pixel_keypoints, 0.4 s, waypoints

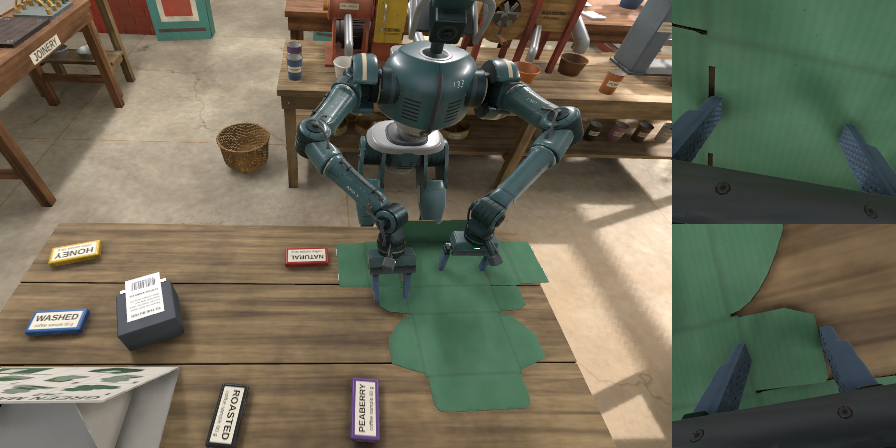R 140 179 933, 5 92 38, -100 6 0, 63. L 351 117 1023, -5 69 73, -100 -2 -5, 106. Base. Camera 828, 5 -68 -73

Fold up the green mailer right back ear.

R576526459592587464562592468 L636524514599563514645564515 B500500500
